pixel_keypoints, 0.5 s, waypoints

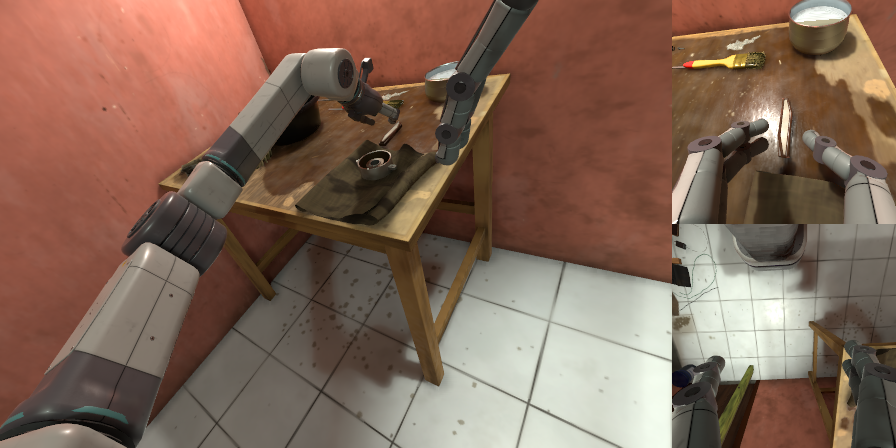R 147 -53 189, 31 73 61, -78 -18 60, 126, tips 0 -75 146, 12 74 147, -12 74 147. L 109 -258 741, 51 4 86, 81 29 -50, 36, tips 0 29 145, 12 -24 146, -12 -24 146. Camera 375, -31 -73 -62

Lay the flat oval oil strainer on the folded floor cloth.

R785072498891375500615371499 L526306521557340521534335522t500501501i500496501m500496501
